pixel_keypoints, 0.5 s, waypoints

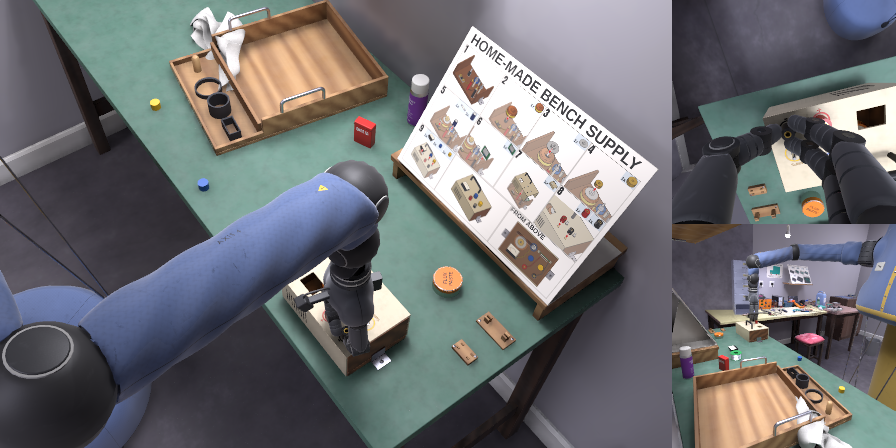R 20 179 1184, -1 60 80, -31 -76 57, 4, tips 0 -14 177, 15 14 178, -15 11 178. Base. Camera 1159, 0 -59 -80

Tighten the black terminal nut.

R509603500505665502512653498t500510496i500494498m500495498 B500500500
